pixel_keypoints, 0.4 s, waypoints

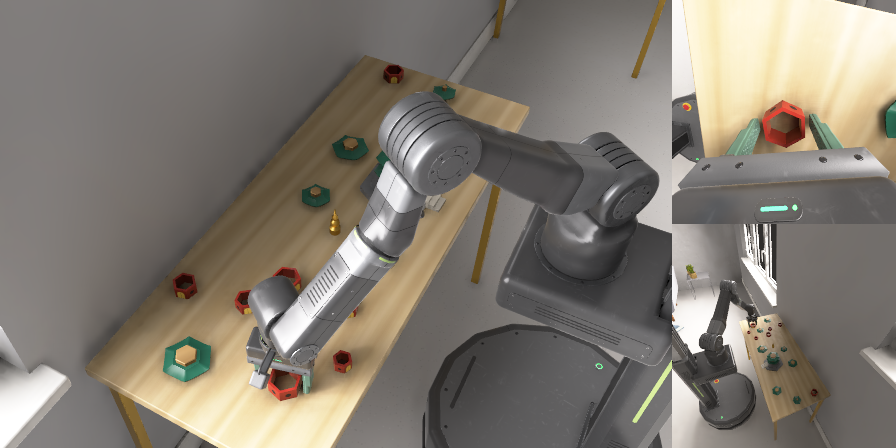R -90 277 1278, 0 67 74, -97 -18 16, 71. Base. Camera 1852, 0 -67 -74

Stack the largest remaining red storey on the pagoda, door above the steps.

R445677501467739503430726500
